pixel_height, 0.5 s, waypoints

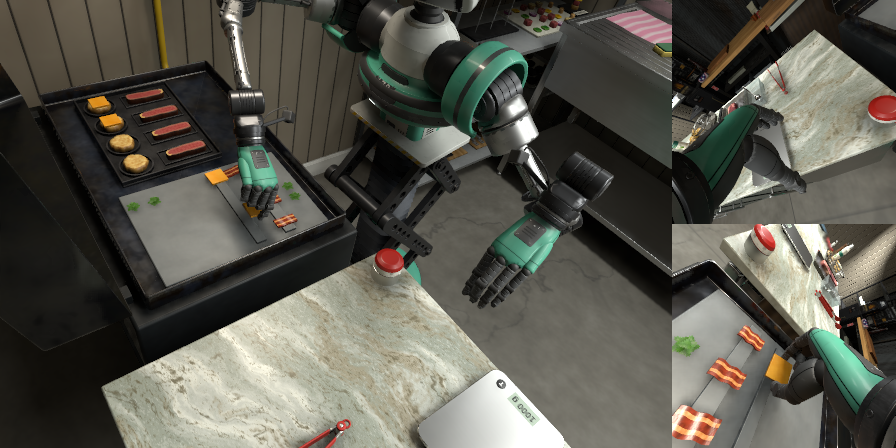R -68 787 776, -19 97 -12, 56 1 -83, 23, tips 14 20 124, 15 73 126, 7 43 69, -9 41 61, -21 40 55. L 363 655 532, 0 100 0, 76 0 65, 96, tips 15 12 123, 21 -106 124, 4 -106 125, -13 -107 122, -28 -104 102. Base. Camera 848, 10 72 69, 99 -14 0

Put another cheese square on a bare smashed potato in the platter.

R202175062498570489486t501504500i500495499m500500500r500500500l501500501 L490275194500500500500 B500500500
